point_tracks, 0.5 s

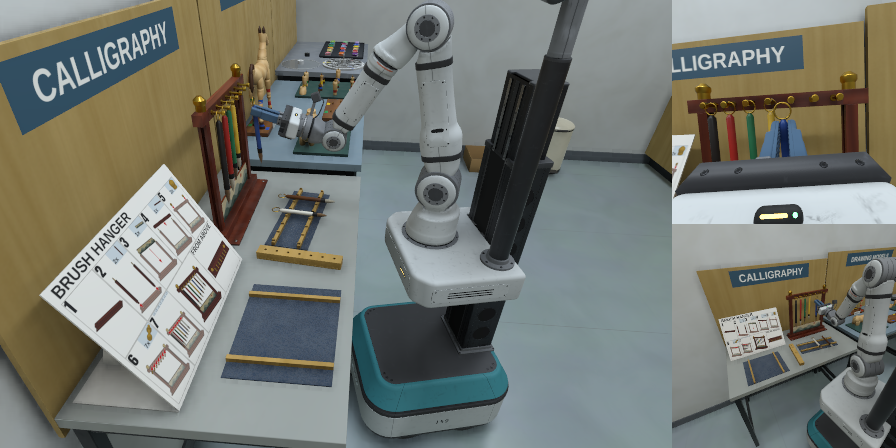R -216 -306 1136, -95 -27 -17, 2 -58 82, 11. Base. Camera 687, 2 -83 -56
0: (297.8, 123.3, 1.157)
1: (254.0, 111.8, 1.124)
2: (256.0, 107.7, 1.149)
base: (0.000, 0.000, 0.000)

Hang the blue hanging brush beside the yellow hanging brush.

0: (290.4, 118.9, 1.155)
1: (247.5, 103.7, 1.129)
2: (249.3, 101.3, 1.146)
